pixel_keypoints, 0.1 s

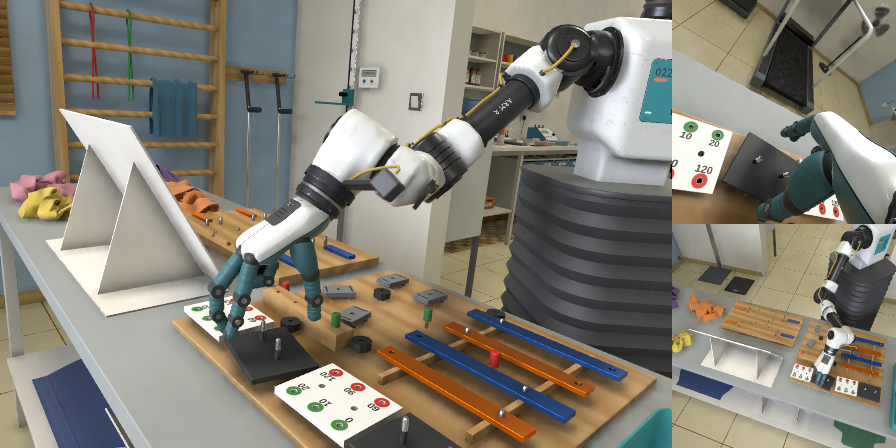R -74 107 567, -7 97 24, -89 5 -45, 90, tips 15 -6 124, 24 98 127, 7 100 125, -10 40 66, -22 40 60. Base. Camera 315, 7 -97 -24

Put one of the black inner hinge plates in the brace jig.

R438514508478650512385673505t500500500i500504498m500500500l500500500 B500500500
